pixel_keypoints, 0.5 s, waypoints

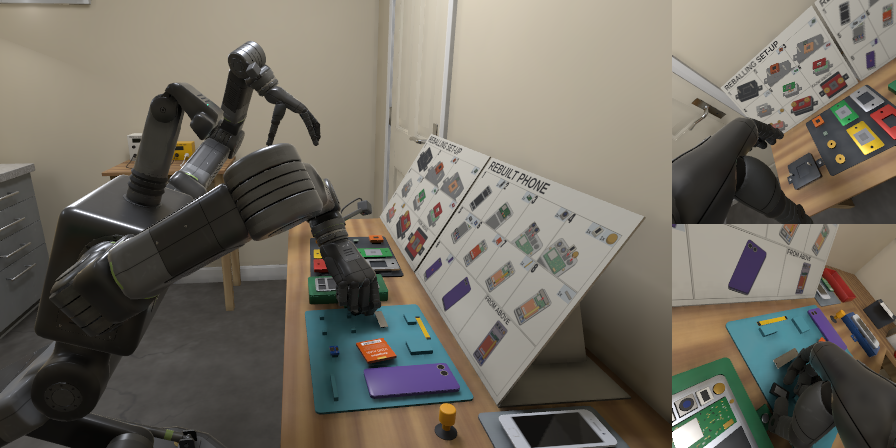R 39 165 818, 0 95 31, 59 25 -77, 8, tips 18 30 106, 18 64 108, 6 43 74, -10 40 66, -21 39 59. L -111 -212 1117, 0 95 31, -99 4 -12, 96, tips 15 12 123, 21 -106 124, 4 -106 125, -13 -107 122, -28 -104 102. Base. Camera 419, 0 -95 -31

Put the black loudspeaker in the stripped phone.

R521545502516629499524636505t500502500i500497500m500500500r500500500l500500500 L455303500 B500500500
